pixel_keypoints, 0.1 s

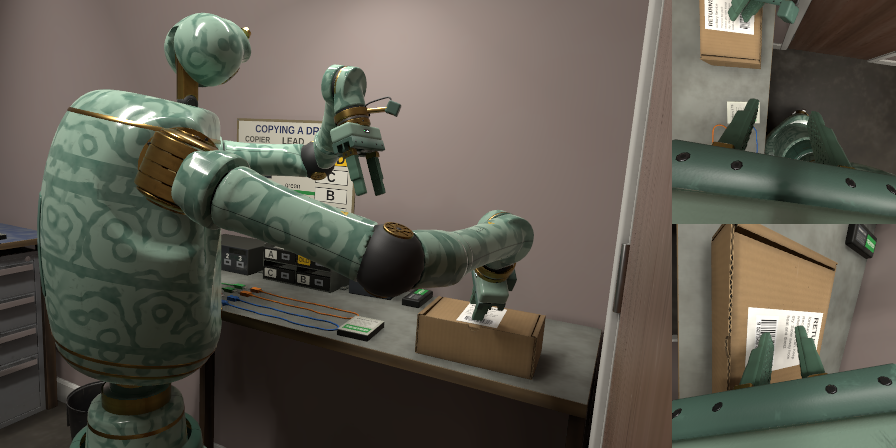R 273 160 1020, -1 67 74, 6 -74 67, 26. L 65 -67 1003, 23 96 -12, -59 4 -81, 56. Base. Camera 410, 5 -99 -16

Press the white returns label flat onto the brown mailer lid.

R655557512643630509640597513 L518357500 B500500500
